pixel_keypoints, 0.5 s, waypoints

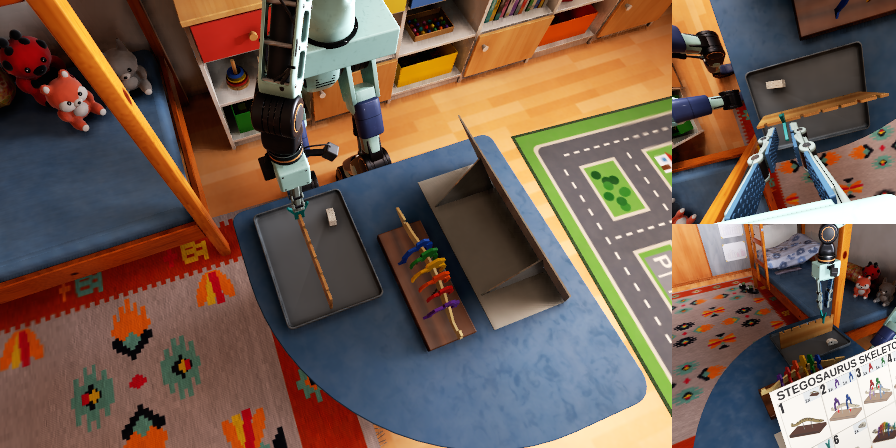R -89 -56 875, 0 41 91, 36 85 -39, 22. Base. Camera 949, 0 -41 -91

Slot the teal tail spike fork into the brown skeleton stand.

R456436557458464550464487551
